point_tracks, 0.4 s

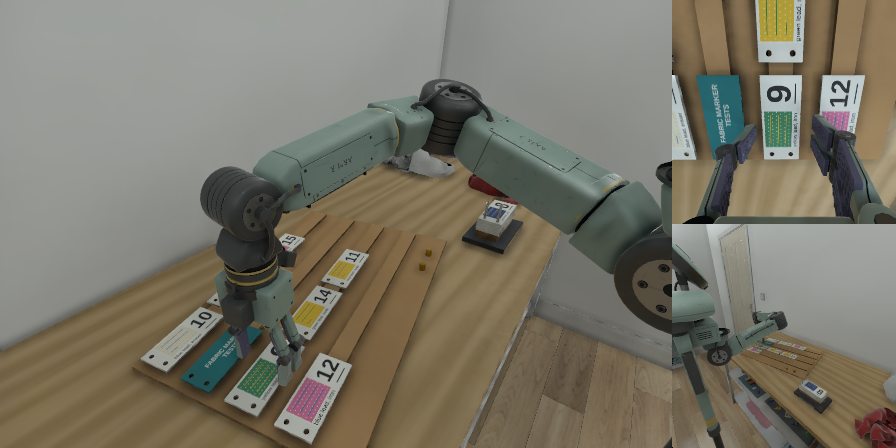R -101 190 520, 1 87 49, 90 21 -38, 68. Base. Camera 479, 0 -87 -49
0: (254.7, 290.1, 0.461)
1: (240.1, 344.7, 0.537)
2: (290.9, 365.9, 0.503)
base: (0.000, 0.000, 0.000)

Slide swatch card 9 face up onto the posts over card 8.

0: (249.0, 293.7, 0.457)
1: (234.4, 348.2, 0.533)
2: (285.3, 370.0, 0.500)
